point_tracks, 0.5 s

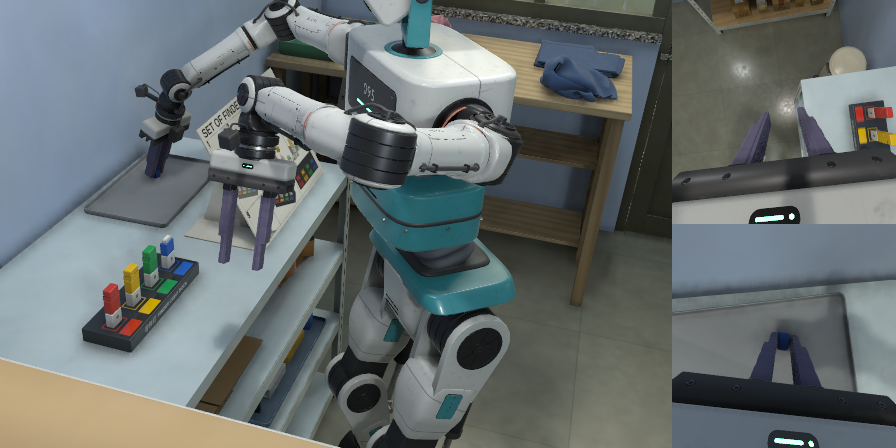R -457 -137 2072, -33 71 62, 52 -41 75, 22. L -151 55 1313, -15 97 19, -95 -19 23, 46. Base. Camera 962, 4 -86 -50
0: (163.2, 131.3, 1.998)
1: (147.8, 171.4, 2.057)
2: (159.2, 165.5, 2.088)
10: (249.8, 183.8, 1.291)
11: (221.4, 253.4, 1.321)
12: (259.5, 261.6, 1.305)
base: (0.000, 0.000, 0.000)

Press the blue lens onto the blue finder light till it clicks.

0: (162.7, 123.3, 1.987)
1: (149.2, 162.8, 2.051)
2: (156.8, 159.0, 2.072)
